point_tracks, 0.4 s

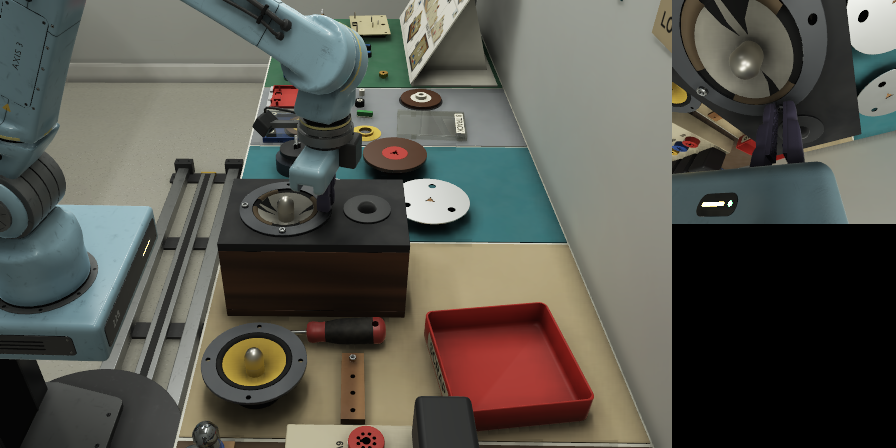R -12 -36 881, 1 80 60, 30 -57 77, 7. Base. Camera 641, -1 -80 -60
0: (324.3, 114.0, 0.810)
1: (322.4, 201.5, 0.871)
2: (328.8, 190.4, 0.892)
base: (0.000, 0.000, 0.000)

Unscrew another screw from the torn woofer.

0: (321.4, 113.6, 0.810)
1: (328.6, 200.0, 0.874)
2: (319.0, 191.1, 0.890)
